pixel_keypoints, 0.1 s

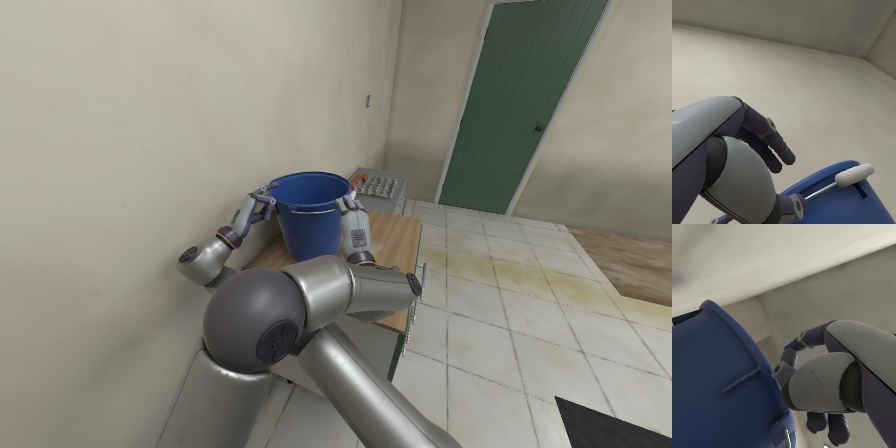R -165 -46 660, 77 -10 63, -8 -99 -6, 0, tips 36 86 104, 29 124 133, 5 28 83, -11 25 77. L 30 -25 621, -27 -32 91, 0 94 34, 32, tips 16 -27 137, 25 -75 138, 6 -76 138, -14 -77 134. Camera 576, 0 -83 -55

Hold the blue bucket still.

R401479500t500500500i500500500m500500500r500500500 L523513511507500505507479509t500500500i500500500m500500500r500500500
